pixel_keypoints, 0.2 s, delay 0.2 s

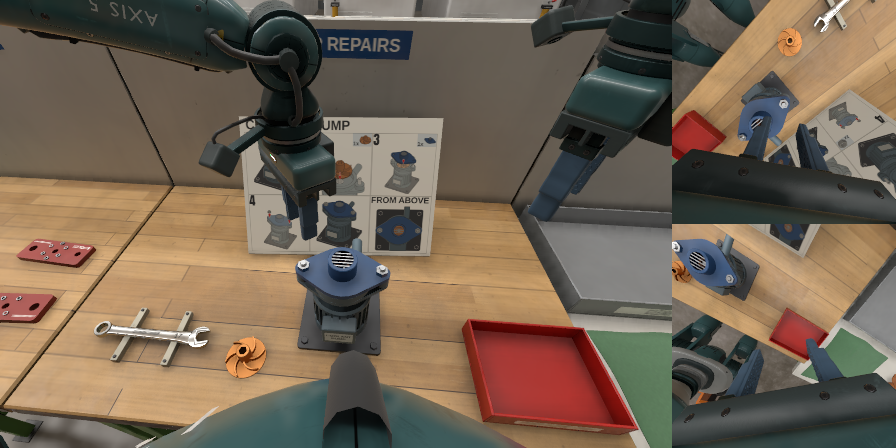R 233 -32 304, 0 72 70, 78 -44 45, 60. L -48 -5 401, 0 72 70, -52 -60 61, 36. Base. Head 3 45. Camera 531, 0 -71 -70

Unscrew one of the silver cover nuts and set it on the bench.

R752376685663507711720517571 L457407581459494564473531564 E500500
